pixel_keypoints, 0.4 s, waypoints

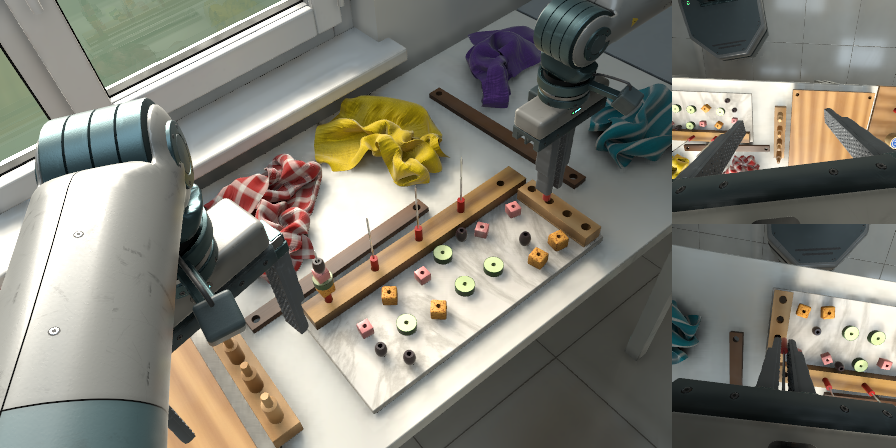R 324 -64 900, 16 64 75, -81 52 -27, 11. L -87 133 539, 15 64 76, -69 61 -38, 128. Camera 780, -15 -64 -76

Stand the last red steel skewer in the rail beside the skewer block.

R672318555672401548663411552 L361609499340806500462634499
